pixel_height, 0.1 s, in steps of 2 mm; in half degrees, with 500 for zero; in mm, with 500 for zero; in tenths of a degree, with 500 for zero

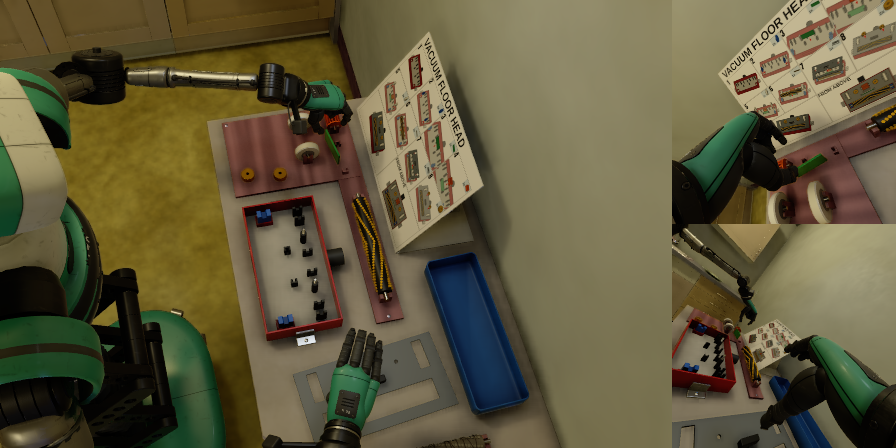R 87 1221 374, 15 77 62, 16 -64 75, 96, tips 15 -12 123, 21 106 124, 4 106 125, -13 107 122, -28 104 102. L 61 1292 936, 13 99 5, -92 14 -36, 23, tips 15 -20 124, 15 -73 125, 7 -43 74, -10 -40 66, -22 -40 59. Base. Camera 2171, 5 88 47, 100 -5 0

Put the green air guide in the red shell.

R347365475500500500500t500500500i500500500r500500500l500500500 L333128431493498512499t500500500i500500500m500500500r500500500l500500500 B500500500
